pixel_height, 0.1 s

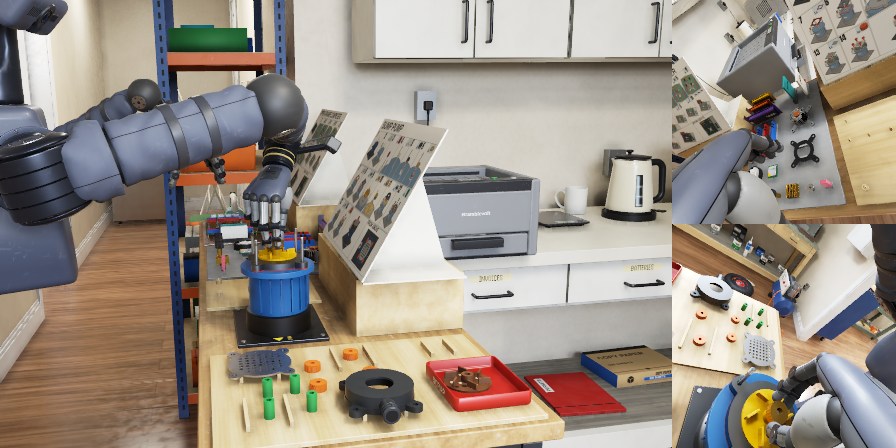R -113 271 1191, -1 100 -4, -26 -4 -97, 20, tips 15 28 125, 24 64 126, 7 63 126, -10 40 66, -21 39 60. L -321 206 1516, 0 100 0, -85 0 -53, 96, tips 15 12 123, 21 -106 124, 4 -106 125, -13 -107 122, -28 -104 102. Base. Camera 446, 0 20 98, 100 1 0

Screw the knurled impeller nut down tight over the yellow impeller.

R275238175500523500485t501506498i500497499m499497498r500500500l500500499 B500500500
